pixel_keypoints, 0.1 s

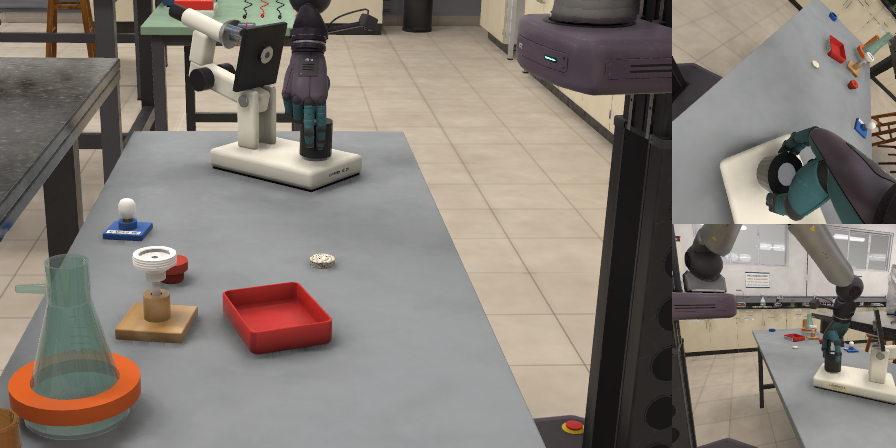R -35 -161 1823, -1 80 60, -3 60 -80, 52, tips 15 13 124, 24 80 125, 6 80 125, -10 42 56, -22 41 51. Camera 529, 1 -95 -33

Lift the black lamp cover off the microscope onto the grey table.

R492268504471347495489371507t503528495i498483497m500484496r500500500l501499501
